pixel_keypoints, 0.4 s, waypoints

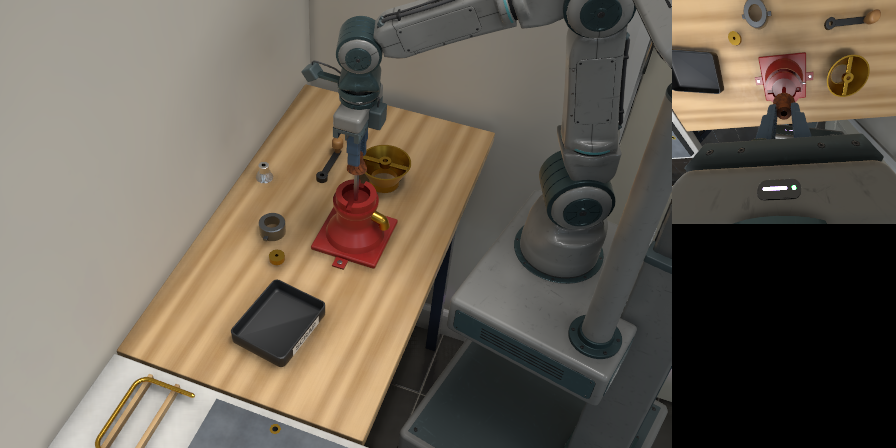R 36 -122 1464, -1 69 73, 38 -67 64, 20. Camera 1194, 0 -69 -73

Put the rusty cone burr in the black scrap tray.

R518288471514379477518368469
